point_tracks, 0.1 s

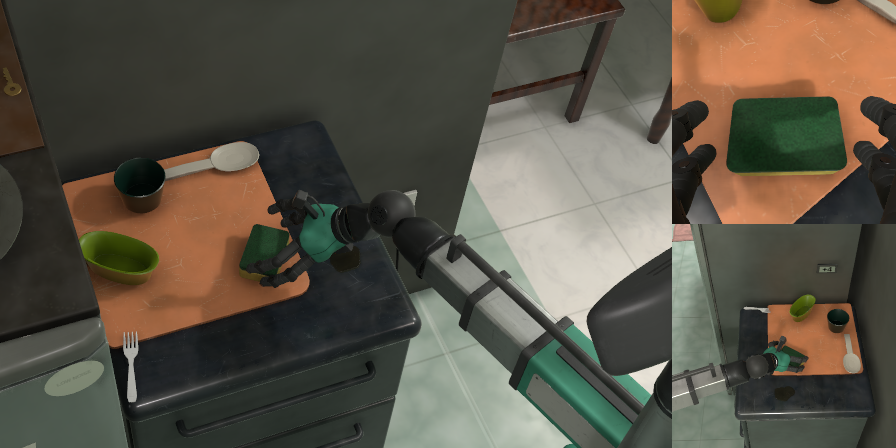R -108 34 1808, -79 20 58, 24 -77 59, 107, tips 18 -61 147, 18 62 147, -18 62 147, -18 -62 147. Camera 1534, 7 -59 -80
0: (326.3, 229.3, 1.738)
1: (259.4, 274.2, 1.770)
2: (280.3, 214.4, 1.845)
3: (0.018, -0.061, 0.147)
4: (0.018, 0.062, 0.147)
5: (-0.018, 0.062, 0.147)
6: (-0.018, -0.062, 0.147)

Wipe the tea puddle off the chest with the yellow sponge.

0: (321.8, 230.5, 1.744)
1: (258.9, 276.5, 1.783)
2: (278.7, 219.7, 1.854)
3: (0.018, -0.059, 0.147)
4: (0.018, 0.057, 0.147)
5: (-0.018, 0.057, 0.147)
6: (-0.018, -0.057, 0.147)
